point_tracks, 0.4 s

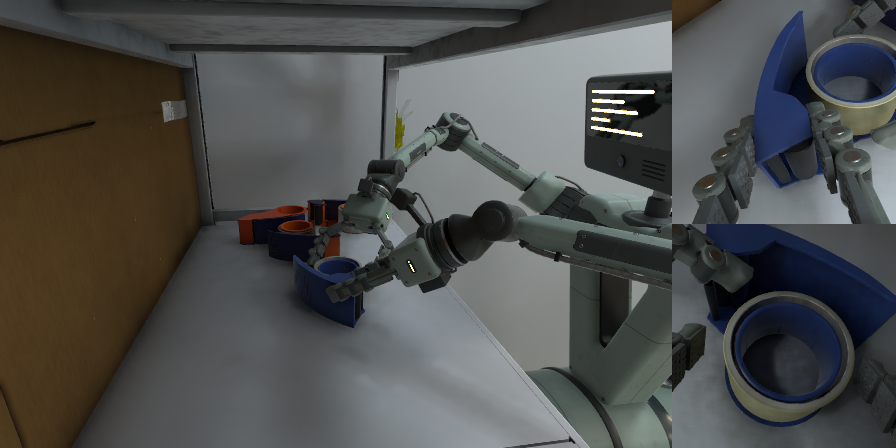R 7 89 674, -40 81 -43, -86 -16 49, 111. L 18 94 582, -72 39 58, 50 -29 82, 37. Camera 1313, 0 -94 -33
0: (363.3, 218.6, 0.726)
1: (372.0, 281.4, 0.642)
2: (308.9, 265.0, 0.707)
10: (411.1, 257.5, 0.512)
11: (354.9, 276.3, 0.605)
12: (337.2, 291.8, 0.558)

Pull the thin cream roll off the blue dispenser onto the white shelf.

0: (363.3, 219.0, 0.725)
1: (362.9, 279.5, 0.651)
2: (316.6, 267.4, 0.698)
10: (411.1, 258.1, 0.512)
11: (353.2, 278.0, 0.600)
12: (339.0, 290.5, 0.563)
